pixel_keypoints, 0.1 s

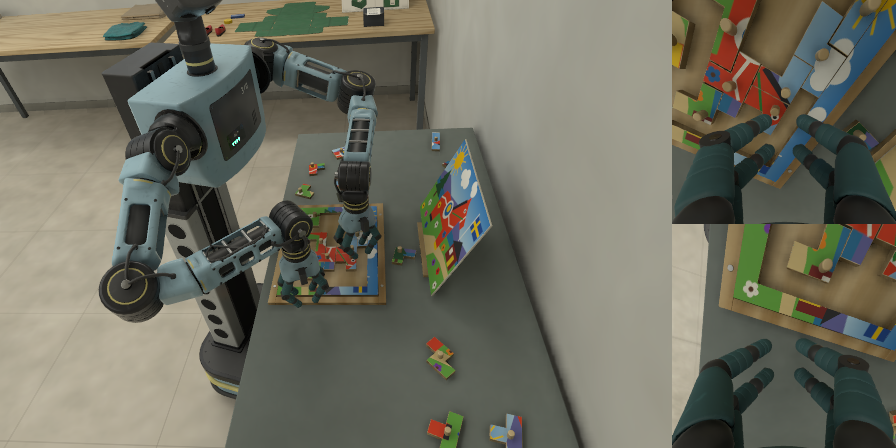R -71 160 1010, 8 74 66, 96 -23 15, 24, tips 18 -20 131, 19 20 131, -19 19 131, -19 -19 131. L 56 60 1119, 7 75 66, 90 -33 29, 24, tips 19 20 131, 19 -20 131, -19 -18 130, -19 18 130. Base. Camera 855, -8 -74 -67

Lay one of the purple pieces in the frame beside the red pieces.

R461549500458607499478598500t500500500i500500500m500500499r500500500 L524472498534522499518531499t500500500i500500500m500498500r500501500
